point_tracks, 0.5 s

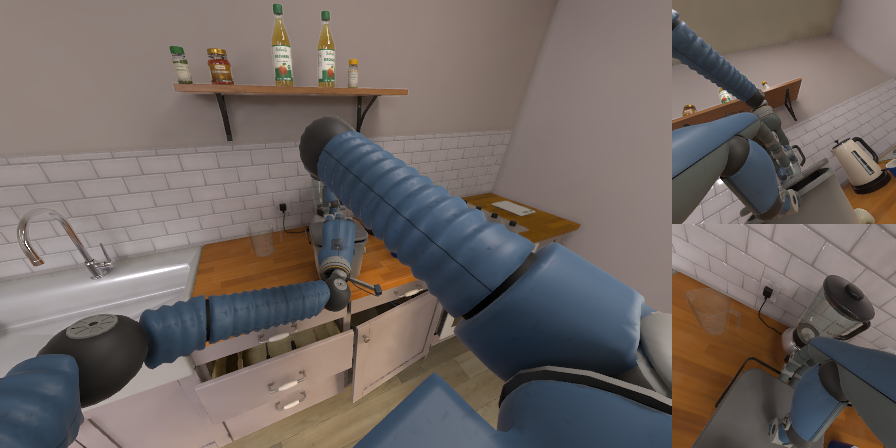R -12 -15 981, 7 98 16, -20 -15 97, 73, tips 27 29 198, 42 127 200, 12 129 201, -18 65 107. L 30 51 848, 2 6 100, 0 100 -6, 50, tips 29 -34 199, 37 -109 200, 7 -110 199, -22 -111 194. Camera 675, 0 -88 -47
0: (330.2, 192.0, 0.962)
1: (334.3, 221.0, 0.936)
2: (330.4, 218.2, 1.026)
3: (0.027, 0.029, 0.198)
4: (0.042, 0.127, 0.200)
5: (0.012, 0.129, 0.201)
6: (-0.018, 0.065, 0.107)
10: (343.3, 236.5, 0.728)
11: (342.8, 245.7, 0.846)
12: (342.8, 227.2, 0.850)
13: (0.029, -0.034, 0.199)
14: (0.037, -0.109, 0.200)
15: (0.007, -0.110, 0.199)
16: (-0.022, -0.111, 0.194)

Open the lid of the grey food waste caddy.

0: (330.9, 194.4, 0.959)
1: (334.7, 223.0, 0.938)
2: (331.6, 221.4, 1.009)
4: (0.040, 0.103, 0.197)
5: (0.010, 0.101, 0.195)
10: (341.0, 231.0, 0.742)
11: (340.2, 241.6, 0.857)
12: (340.3, 226.5, 0.865)
13: (0.019, -0.049, 0.196)
15: (0.007, -0.109, 0.199)
16: (-0.022, -0.112, 0.194)
